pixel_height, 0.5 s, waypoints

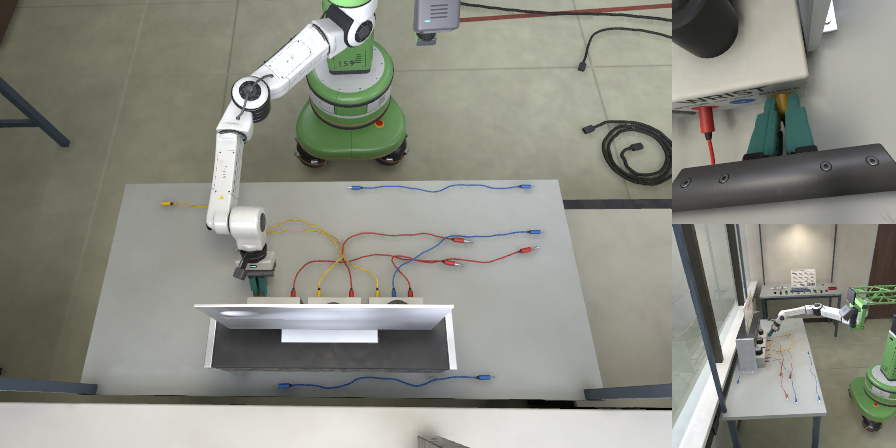R -251 1125 279, 0 82 -58, -100 0 1, 11. Base. Camera 1181, -4 92 39, 100 4 0

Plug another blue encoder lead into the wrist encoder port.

R259290060501500501513 B500500500
